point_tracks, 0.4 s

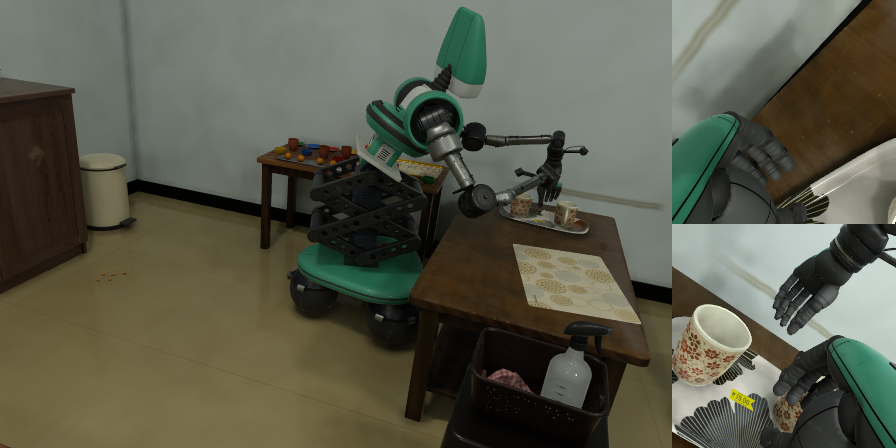R 798 -88 1982, 10 77 63, 49 -59 64, 29, tips 15 24 124, 21 69 125, 4 69 125, -12 69 121, -27 71 109. L 899 -141 2144, -24 97 8, -44 -3 -90, 29, tips 15 -25 124, 21 -69 125, 4 -69 125, -13 -70 122, -27 -71 109. Base. Camera 1183, 8 -92 -38
0: (546.2, 174.6, 1.906)
1: (539.7, 203.9, 1.966)
2: (542.7, 196.7, 1.998)
3: (0.015, 0.024, 0.124)
4: (0.021, 0.069, 0.125)
5: (0.004, 0.069, 0.125)
6: (-0.012, 0.069, 0.121)
7: (-0.027, 0.071, 0.109)
10: (557.6, 161.3, 2.134)
11: (549.4, 188.8, 2.122)
12: (550.2, 189.8, 2.166)
13: (0.015, -0.025, 0.124)
14: (0.021, -0.069, 0.125)
15: (0.004, -0.069, 0.125)
16: (-0.013, -0.070, 0.122)
17: (-0.027, -0.071, 0.109)
base: (0.000, 0.000, 0.000)

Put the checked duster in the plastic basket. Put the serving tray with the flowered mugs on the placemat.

0: (546.1, 179.6, 1.908)
1: (539.5, 208.6, 1.969)
2: (542.6, 201.3, 2.000)
3: (0.015, 0.025, 0.124)
10: (557.6, 165.2, 2.135)
11: (549.1, 192.6, 2.124)
12: (550.0, 193.6, 2.167)
15: (0.004, -0.069, 0.124)
16: (-0.012, -0.070, 0.122)
